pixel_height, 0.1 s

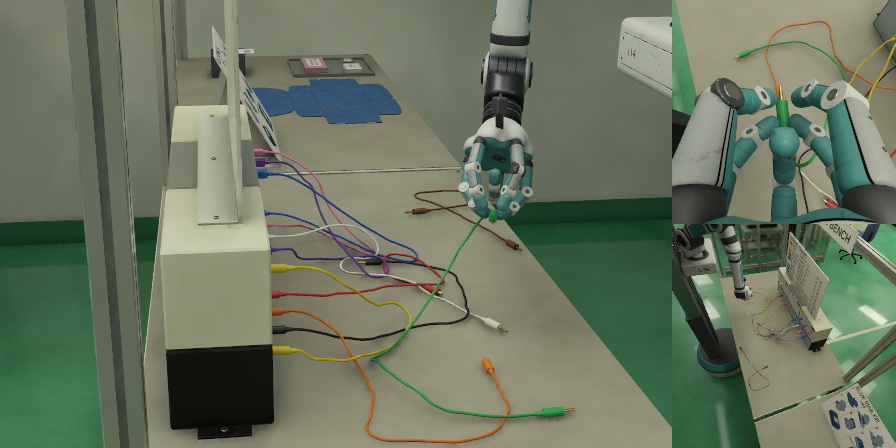R 234 505 1424, -16 65 -74, -46 62 64, 23, tips 0 -24 146, 23 -8 147, 5 11 144, 13 -17 93, -14 -1 144. Base. Camera 716, 0 35 94, 100 0 0

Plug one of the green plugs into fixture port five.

R477209198501531501485t500499500i499500500m490491492r500500500l512506492 B500500500
